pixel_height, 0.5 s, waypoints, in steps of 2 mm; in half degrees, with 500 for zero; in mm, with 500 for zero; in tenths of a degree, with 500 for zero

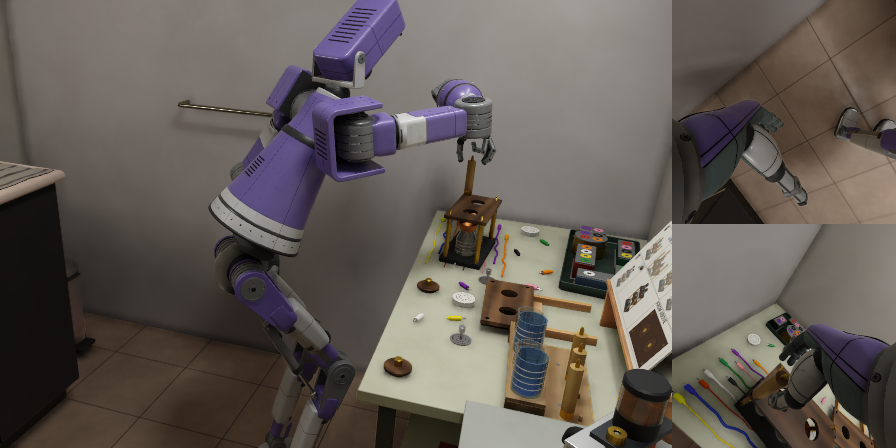R 444 488 1835, 0 100 1, 100 0 -9, 55, tips 15 11 124, 24 81 125, 6 82 125, -10 40 66. L -199 1027 1923, -25 59 -76, -7 -80 -60, 96, tips 15 12 123, 21 -106 124, 4 -106 125, -13 -107 122. Base. Camera 1512, 2 37 93, 100 -5 0

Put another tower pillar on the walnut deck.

R481158522500504500500t500500500i500500500m500500500r500500500 L264291242 B500500500
